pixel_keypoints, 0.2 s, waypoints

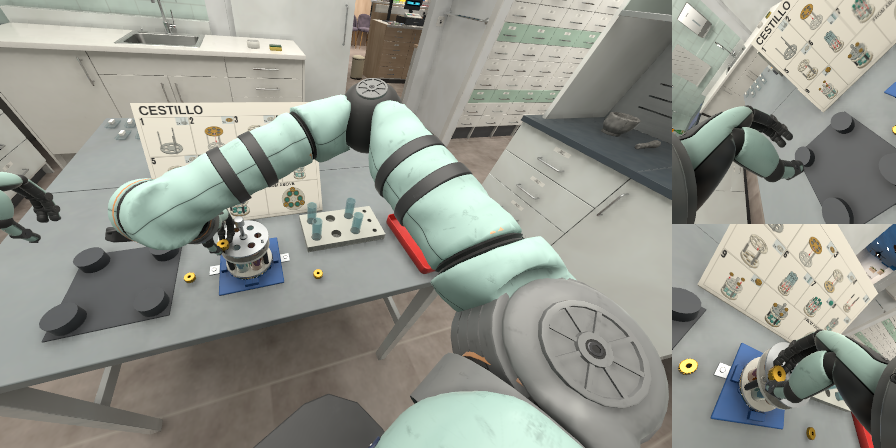R -225 39 466, -9 69 71, 8 -71 70, 19, tips 13 23 104, 20 55 106, 5 55 106. L -443 2 352, -10 70 71, 30 70 -65, 29, tips 12 -19 104, 20 -61 105, 5 -61 105. Base. Camera 496, 9 -69 -71

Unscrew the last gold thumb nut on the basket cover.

R368458500383538505389519495t500503500i500497500m500497500 L131391500195521496214483504t500500500i500499500m500501500
